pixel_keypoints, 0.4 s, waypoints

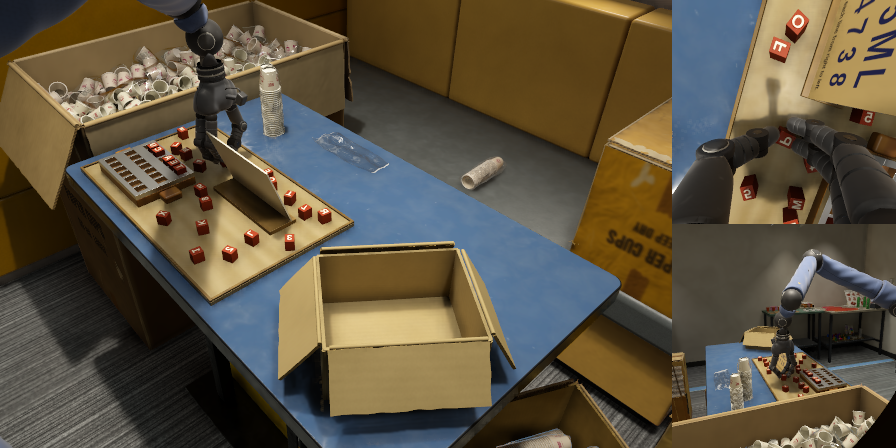R -254 -164 1326, 7 84 53, -57 47 -67, 11, tips 0 -17 176, 15 12 176, -15 21 178. Base. Camera 1492, 0 -78 -62

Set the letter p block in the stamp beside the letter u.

R364300487378373485370377496t500507497i500498500m500489497 B500500500
